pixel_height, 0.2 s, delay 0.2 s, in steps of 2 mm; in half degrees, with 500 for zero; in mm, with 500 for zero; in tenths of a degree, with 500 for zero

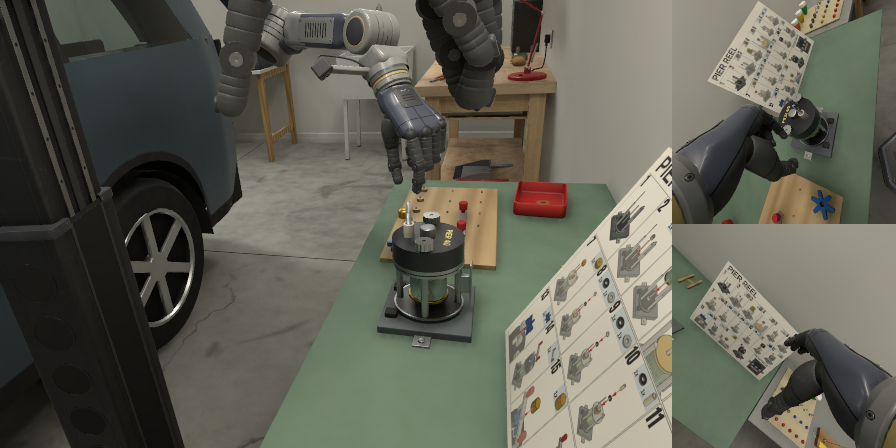R 1 40 252, 0 100 0, 100 0 -8, 96, tips 15 -12 123, 21 106 124, 4 106 125, -13 107 122, -28 104 102. L 87 259 704, 1 100 -2, -43 2 90, 22, tips 16 -20 124, 16 -71 125, 6 -43 74, -10 -40 65, -21 -39 59. Base. Camera 1288, -3 42 91, 100 8 0

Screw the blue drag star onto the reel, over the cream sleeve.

R345085624 L401203481500479500502t499501500i499496500m501500501r500500501l500501500 B500500500
